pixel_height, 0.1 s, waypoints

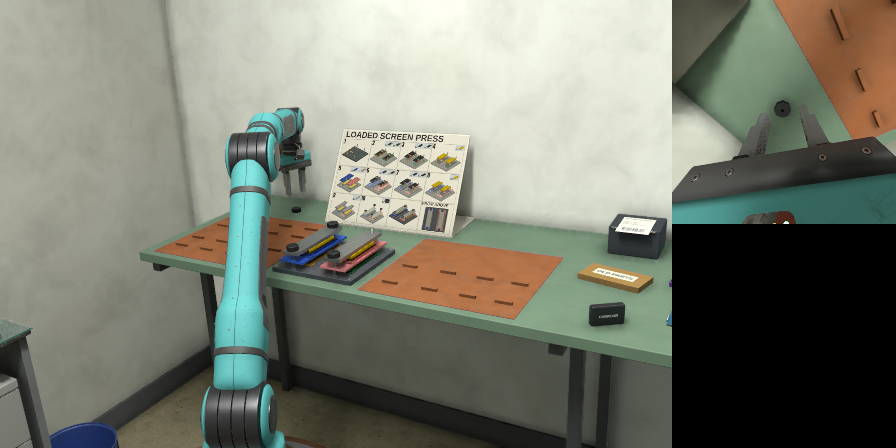R -173 604 2176, 0 100 0, -82 0 -57, 42. Base. Camera 683, -2 32 95, 100 7 0

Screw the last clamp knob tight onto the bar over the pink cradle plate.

R295190075500499500500 B500499500
